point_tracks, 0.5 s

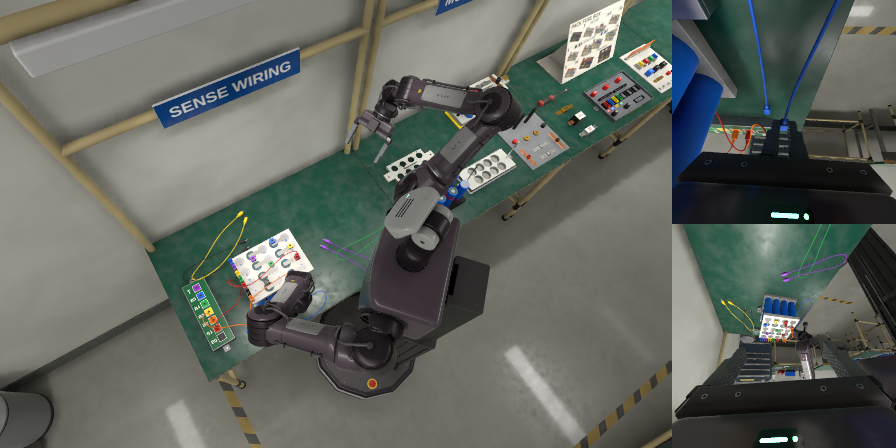R 90 -250 1354, -46 78 42, 79 58 -21, 110. L -257 380 1461, -66 58 48, 46 82 -34, 11. Base. Camera 1560, 7 -42 -91
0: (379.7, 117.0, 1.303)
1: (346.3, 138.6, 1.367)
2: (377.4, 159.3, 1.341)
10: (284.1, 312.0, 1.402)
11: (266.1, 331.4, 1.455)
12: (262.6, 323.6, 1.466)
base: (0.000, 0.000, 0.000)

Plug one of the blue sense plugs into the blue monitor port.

0: (379.9, 116.7, 1.304)
1: (346.5, 138.2, 1.368)
2: (377.6, 158.9, 1.342)
10: (298.4, 298.3, 1.323)
11: (278.5, 316.0, 1.384)
12: (275.8, 310.8, 1.389)
